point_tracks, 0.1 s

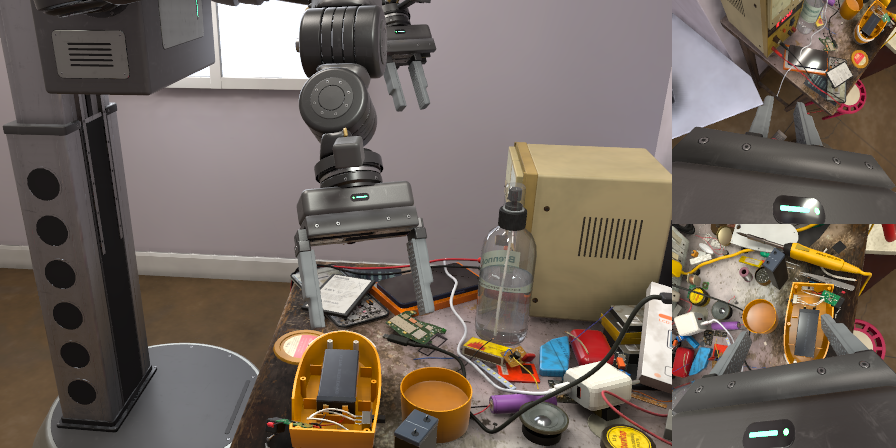R 35 82 618, 15 96 -24, -97 10 -22, 98. L 117 -190 987, 23 94 -24, -93 14 -33, 30. Camera 412, 0 -93 -38
0: (351.5, 190.8, 0.647)
1: (428.2, 300.8, 0.631)
2: (311.4, 316.3, 0.605)
10: (391.2, 32.0, 1.016)
11: (396.1, 101.2, 0.979)
12: (424.9, 98.7, 0.996)

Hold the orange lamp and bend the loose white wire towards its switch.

0: (348.0, 184.8, 0.657)
1: (413.8, 298.9, 0.630)
2: (294.3, 303.7, 0.622)
